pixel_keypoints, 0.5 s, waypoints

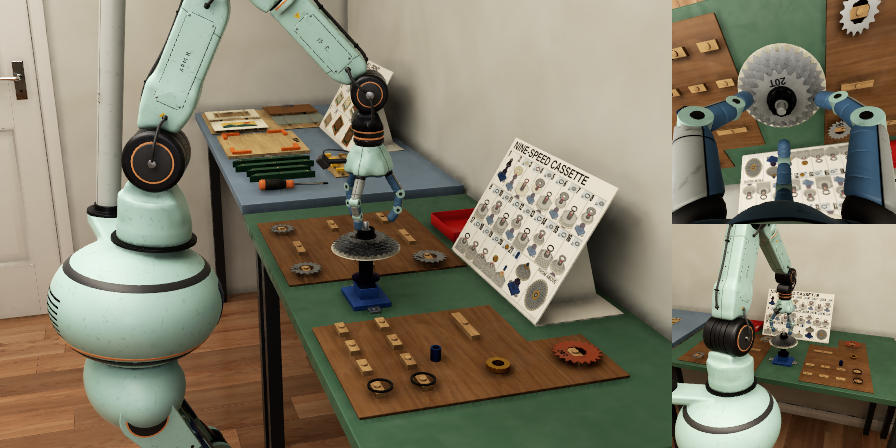R 65 -17 1668, 1 94 34, 43 -31 85, 78, tips 0 -47 147, 41 23 147, -40 23 147. Base. Camera 718, -1 -94 -33

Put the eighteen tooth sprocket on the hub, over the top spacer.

R560383545549477543568455545t500496500i505503500m495503500 B499500500
